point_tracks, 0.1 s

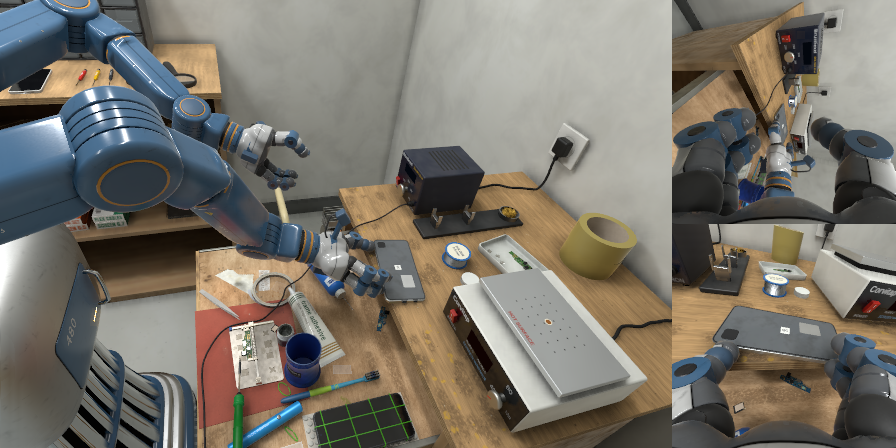R 67 74 742, 92 25 31, 13 55 -82, 85, tips 0 -55 116, 15 53 117, -15 53 117. L -91 -126 816, 90 37 21, 42 -66 -62, 50, tips 0 37 116, 15 -35 117, -15 -35 118. Camera 660, 8 -75 -66
0: (311.1, 247.4, 0.705)
1: (364.6, 245.0, 0.785)
2: (375.9, 280.2, 0.699)
3: (0.000, -0.055, 0.116)
4: (0.015, 0.053, 0.117)
5: (-0.015, 0.053, 0.117)
10: (237.1, 139.4, 0.790)
11: (297.7, 150.3, 0.794)
12: (286.1, 175.4, 0.838)
13: (0.000, 0.037, 0.116)
14: (0.015, -0.035, 0.117)
15: (-0.015, -0.035, 0.118)

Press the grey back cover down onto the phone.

0: (313.3, 247.7, 0.705)
1: (366.5, 245.2, 0.786)
2: (378.0, 280.5, 0.699)
